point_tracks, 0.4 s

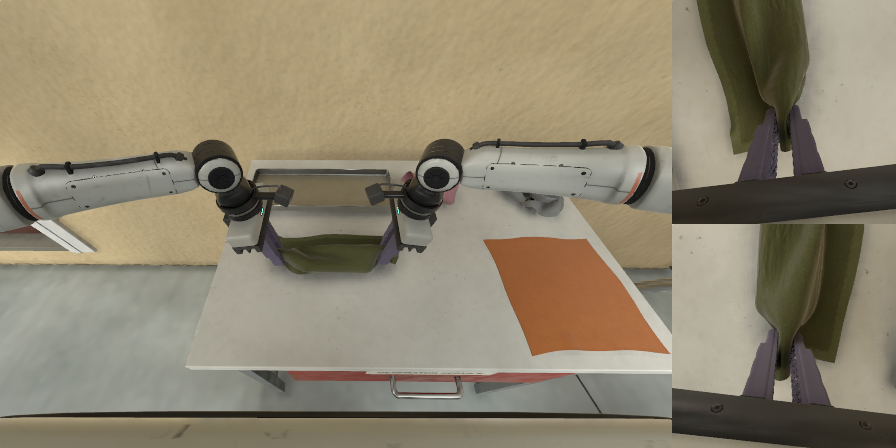R 108 69 581, -18 60 78, 1 -79 61, 15. L -128 72 579, 18 61 77, 0 79 -62, 14. Base. Head 0 52. Camera 1332, 0 -62 -79
0: (403.3, 221.4, 0.488)
1: (383.4, 260.4, 0.571)
2: (381.9, 247.2, 0.592)
10: (255.6, 222.7, 0.486)
11: (276.8, 261.7, 0.568)
12: (278.9, 248.8, 0.589)
base: (0.000, 0.000, 0.000)
head: (0.002, 0.907)

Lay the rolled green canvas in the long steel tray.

0: (406.3, 208.2, 0.465)
1: (384.9, 249.0, 0.550)
2: (383.6, 238.3, 0.567)
10: (251.2, 209.6, 0.463)
11: (274.4, 250.1, 0.549)
12: (276.1, 239.5, 0.566)
head: (0.002, 0.908)
